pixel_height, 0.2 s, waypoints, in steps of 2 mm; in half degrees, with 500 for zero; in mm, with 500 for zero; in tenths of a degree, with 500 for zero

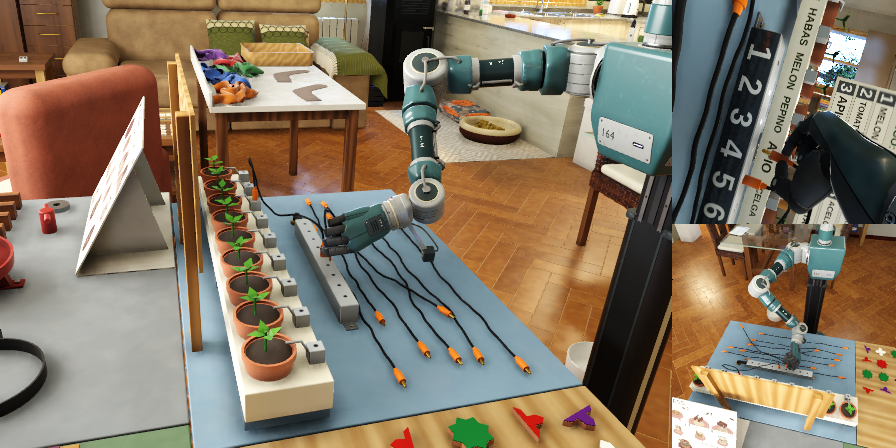R 3 532 1034, -78 47 42, -48 -2 -87, 0, tips 19 36 106, 19 56 108, 7 45 63, -10 43 56, -22 42 51. Base. Camera 1414, 2 42 91, 100 -5 0

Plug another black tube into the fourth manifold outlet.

R323247439500499501501t500509495i501491495m500501499r500500500l500500499 B500500500
